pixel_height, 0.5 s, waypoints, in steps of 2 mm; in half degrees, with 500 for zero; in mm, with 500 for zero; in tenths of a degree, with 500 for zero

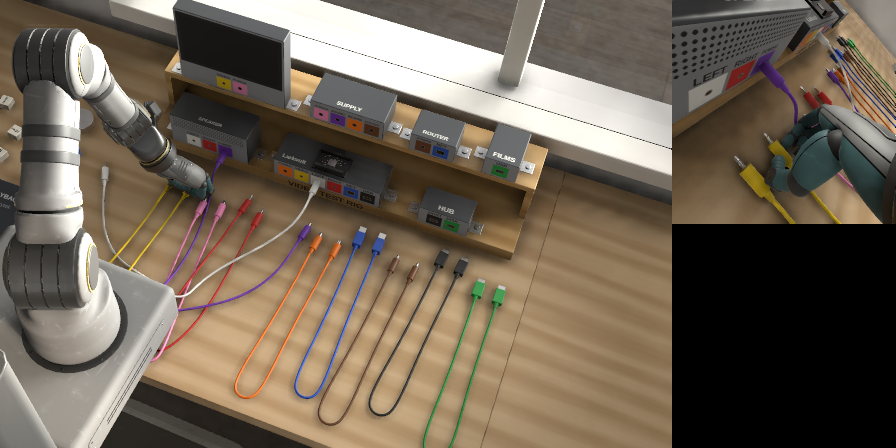R -209 1380 992, -11 98 14, 94 15 -30, 5, tips 14 27 90, 15 52 92, 6 36 62. Base. Camera 2160, 3 83 56, 100 -4 0

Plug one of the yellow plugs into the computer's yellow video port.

R189191390500500500495t501510495i502486494m500500498
